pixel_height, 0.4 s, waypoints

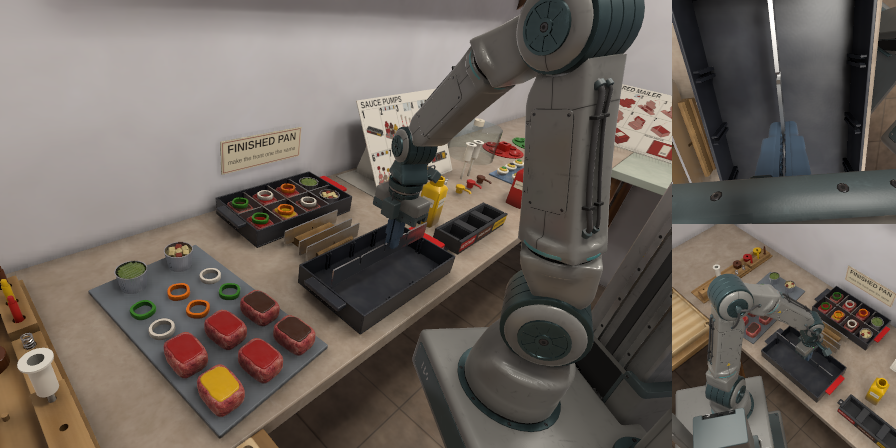R 182 486 733, 0 100 0, 69 0 -72, 2. Base. Camera 578, 6 53 85, 99 -12 0

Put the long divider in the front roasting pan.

R390249068500499501498 B500500500
